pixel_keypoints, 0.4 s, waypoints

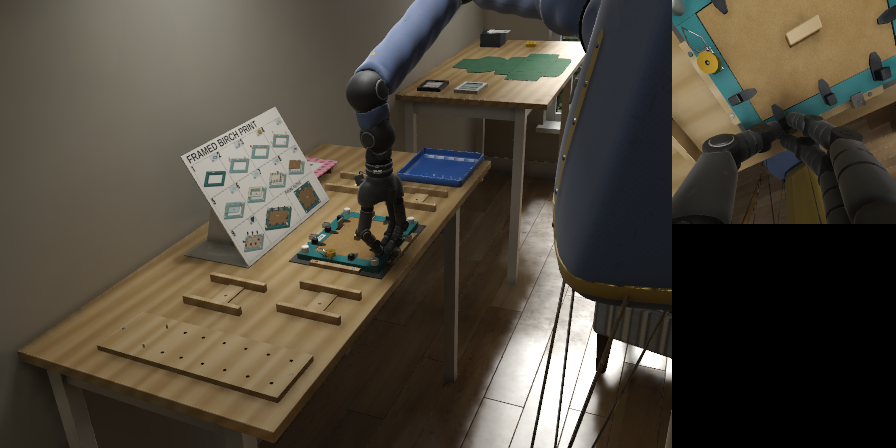R 108 48 1584, 7 90 43, 84 -28 46, 0, tips 0 -14 176, 15 13 178, -15 6 176. Base. Camera 773, -6 -90 -43

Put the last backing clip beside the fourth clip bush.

R543460501543532502548529500t500505498i500493497m500501500 B500500500
